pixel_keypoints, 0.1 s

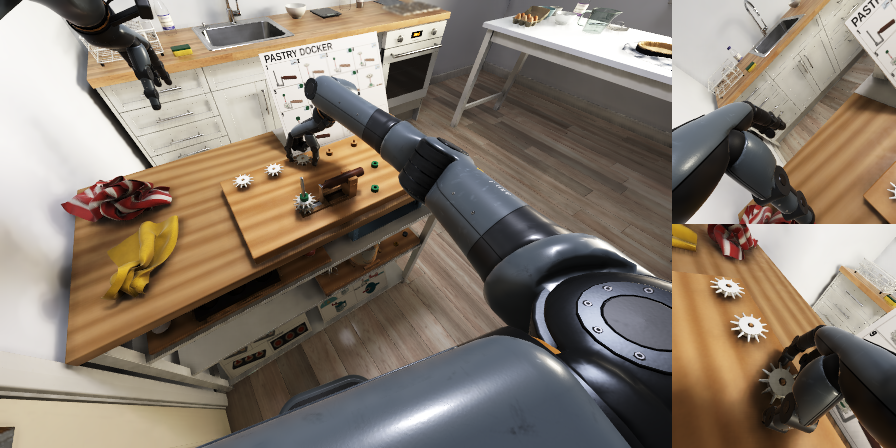R -101 -202 762, -5 72 70, -92 -30 25, 37, tips 17 9 123, 27 83 125, 6 43 75, -13 40 66. L -386 -290 534, 0 61 79, 31 75 -58, 96, tips 17 13 122, 29 -106 123, 6 -107 125, -18 -107 121. Camera 523, 0 -61 -79

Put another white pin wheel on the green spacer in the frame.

R465343500473404502461399498t500511500i499489500m500500499r500500500 L285196500
